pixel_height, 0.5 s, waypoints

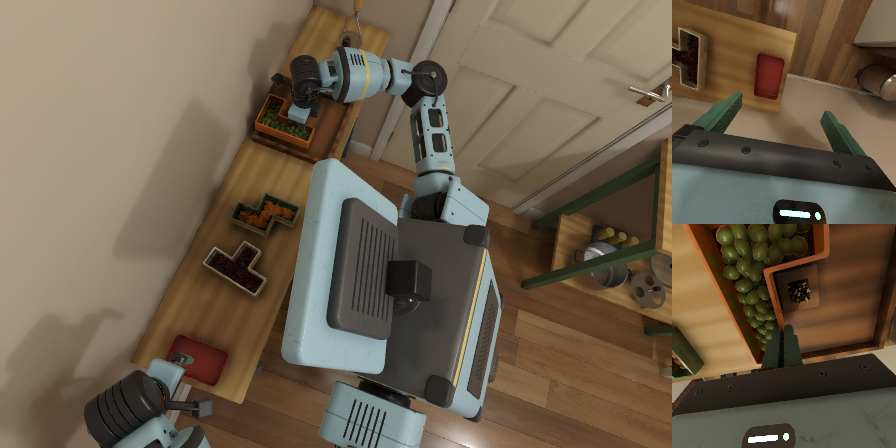R 16 977 633, 0 100 0, 34 0 94, 4. L -206 789 -64, 0 100 0, -34 0 -94, 110. Base. Camera 1063, 11 94 32, 99 -12 0

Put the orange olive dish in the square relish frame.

R302126072500500501496 L170392274 B500500500
